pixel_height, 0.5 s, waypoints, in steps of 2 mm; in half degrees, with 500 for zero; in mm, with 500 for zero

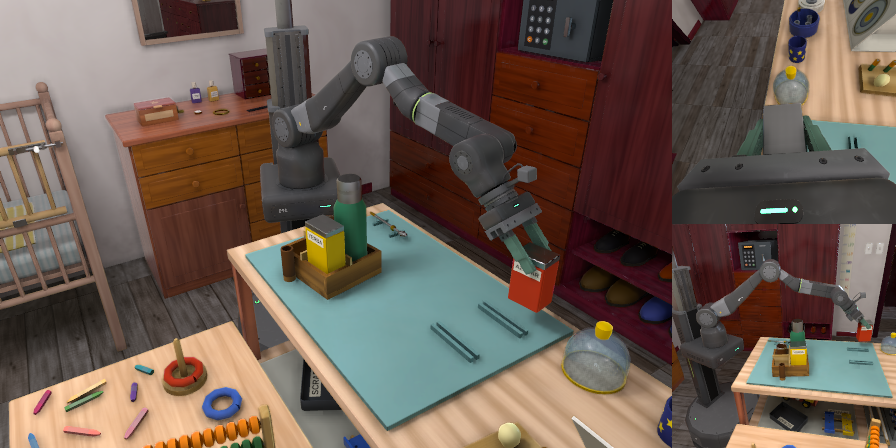R 348 533 819, 45 71 -54, -77 0 -63, 51. Camera 1468, -2 47 88, 100 4 0

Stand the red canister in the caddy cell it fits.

R446217516499501500492
